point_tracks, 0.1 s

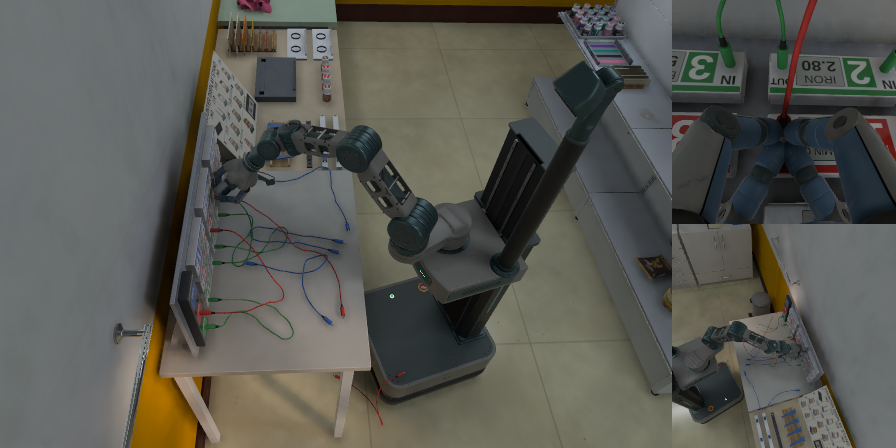R -363 -94 1581, -67 51 54, -44 31 -84, 5, tips 0 -15 156, 14 0 156, 0 9 154, -9 0 153. Base. Camera 2189, 4 -61 -79
0: (241.4, 171.4, 1.517)
1: (222.1, 192.0, 1.592)
2: (217.0, 194.0, 1.571)
3: (0.000, -0.015, 0.156)
4: (0.014, 0.000, 0.156)
5: (0.000, 0.009, 0.154)
6: (-0.009, 0.000, 0.153)
base: (0.000, 0.000, 0.000)

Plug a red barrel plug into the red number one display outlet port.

0: (239.1, 169.4, 1.523)
1: (218.8, 192.0, 1.589)
2: (214.8, 193.2, 1.572)
3: (0.000, 0.006, 0.143)
4: (-0.018, 0.000, 0.132)
5: (0.000, -0.018, 0.133)
6: (0.017, 0.000, 0.134)
